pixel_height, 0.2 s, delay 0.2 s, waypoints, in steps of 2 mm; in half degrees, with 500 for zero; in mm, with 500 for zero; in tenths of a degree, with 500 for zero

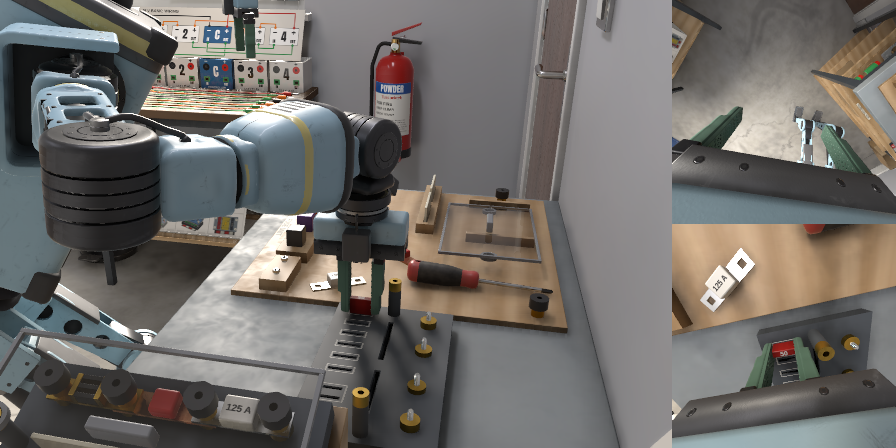R 32 416 728, 1 100 -1, 98 -1 -21, 28. L -209 209 1529, 0 100 0, 32 0 -95, 110. Base. Camera 1255, 0 39 92, 100 0 0

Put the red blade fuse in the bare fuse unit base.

R360300420501502501508 L244048523 B500500500
